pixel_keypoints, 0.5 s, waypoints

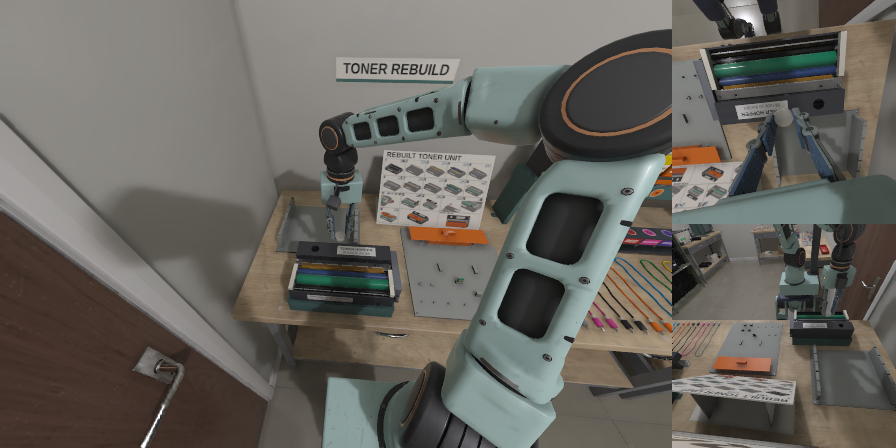R 12 20 641, 1 72 70, -100 6 -5, 29. Base. Camera 1560, 0 -71 -70

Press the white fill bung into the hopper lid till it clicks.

R474463535482511527475511533 B500500500
